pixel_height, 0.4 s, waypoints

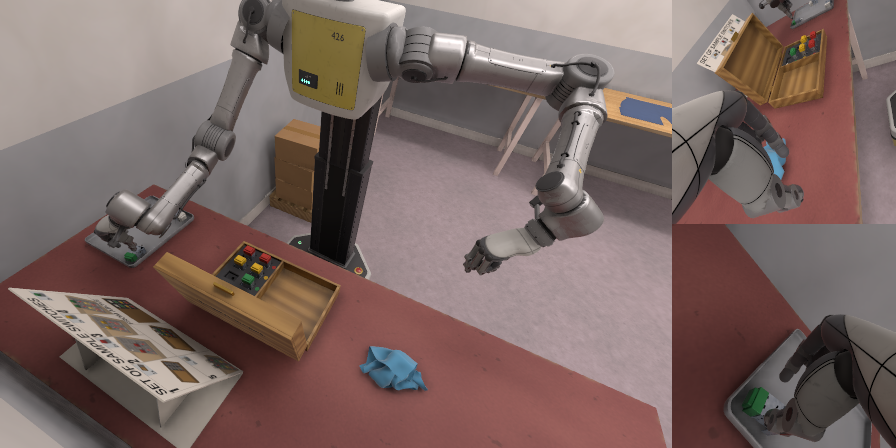R -582 779 605, 3 99 14, -98 0 21, 21, tips 14 25 135, 16 76 135, 7 47 80, -11 44 71. L 417 585 453, -1 100 0, 99 1 11, 21, tips 14 -25 134, 17 -76 136, 7 -47 80, -11 -44 71. Base. Camera 847, 7 71 70, 100 -10 0

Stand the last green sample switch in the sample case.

R127251038500500500501t500500500i500500500m500500499r500500499 L478267262t500500500i500500500m500500500r500500500 B500500500
